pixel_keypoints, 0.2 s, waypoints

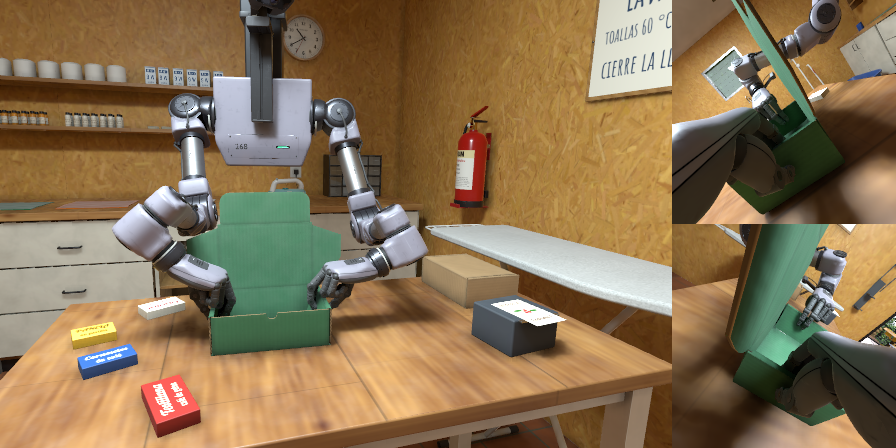R -250 183 839, 6 96 27, 98 -11 17, 3, tips 13 40 123, 21 58 125, 5 58 125, -12 43 56, -28 40 51. L -28 177 883, -45 89 7, 87 42 26, 14, tips 15 -37 123, 22 -66 126, 5 -66 126, -12 -41 60, -27 -38 54. Base. Camera 380, 2 -98 -17

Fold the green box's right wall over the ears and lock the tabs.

R369555503373637504382636503t506528486i499483493m500485492r500500501l500499501 L505544496490623498481619502t502487496i499513496m500510495r500499499l500500500 B500500500
